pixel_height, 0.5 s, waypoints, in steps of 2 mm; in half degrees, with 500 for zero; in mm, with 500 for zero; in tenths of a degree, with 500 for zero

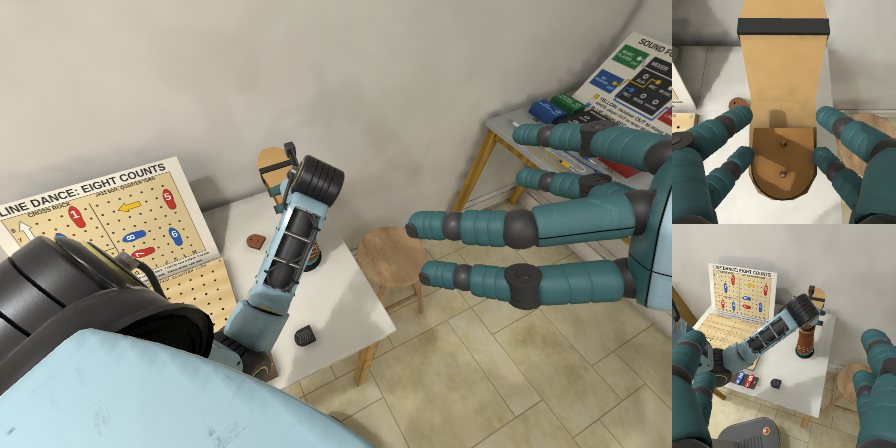R 107 160 144, -61 50 61, 72 4 69, 112, tips 19 -66 131, 19 66 131, -19 66 131, -19 -66 131. L -92 516 476, -28 76 58, 90 0 43, 46, tips 19 31 131, 19 -31 131, -19 -32 131, -19 32 131. Base. Camera 1564, 0 80 61, 100 0 0

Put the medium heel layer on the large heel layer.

R491197702 L295196520500500500499i500500500m500511498r500490499 B500500500
